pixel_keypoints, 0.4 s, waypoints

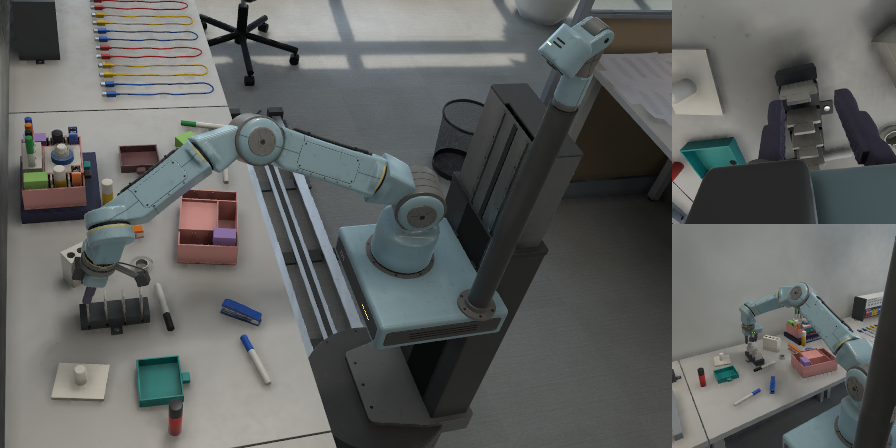R -501 145 1534, -40 72 57, -27 -69 67, 42. Base. Camera 1313, 16 -72 -67

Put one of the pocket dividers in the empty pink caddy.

R265548505252627505251593505 B500500500
